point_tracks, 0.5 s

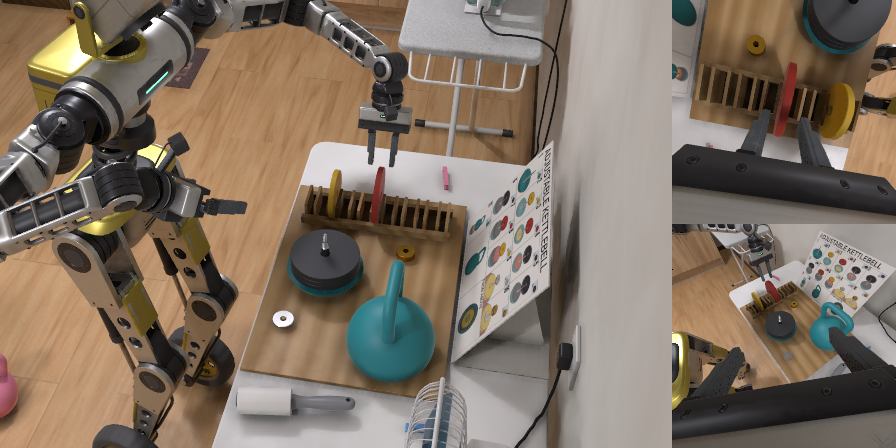R -204 -47 1523, 56 4 83, 78 33 -54, 110. L 101 -142 2034, -7 92 40, -98 -13 14, 36. Base. Camera 2204, 0 -72 -69
0: (160.8, 190.2, 1.424)
1: (185.5, 183.0, 1.558)
2: (240.7, 207.5, 1.488)
10: (385.4, 106.5, 1.986)
11: (368.2, 157.3, 2.038)
12: (393.0, 160.3, 2.030)
base: (0.000, 0.000, 0.000)

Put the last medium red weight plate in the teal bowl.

0: (160.9, 190.2, 1.424)
1: (185.6, 183.0, 1.558)
2: (240.8, 207.5, 1.488)
10: (384.2, 122.7, 2.000)
11: (367.0, 172.5, 2.052)
12: (391.7, 175.6, 2.045)
